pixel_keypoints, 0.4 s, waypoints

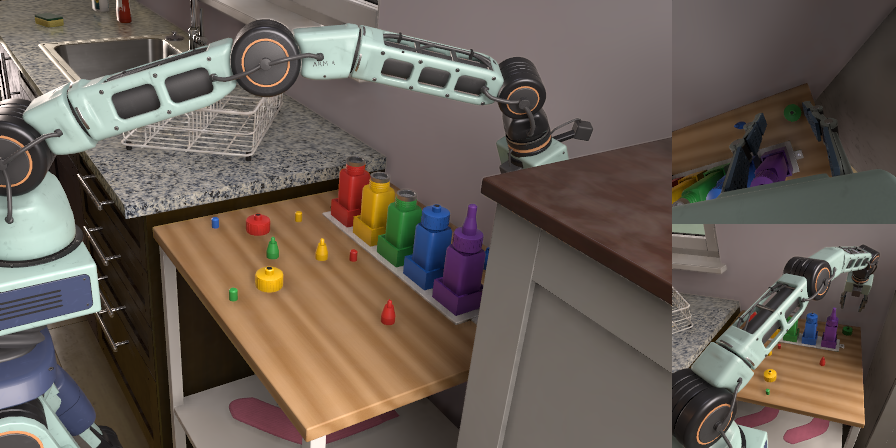R 346 10 1202, 33 71 62, 44 46 -77, 66. Base. Camera 700, 5 -89 -46

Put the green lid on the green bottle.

R688537548684590544720627547 B500500500
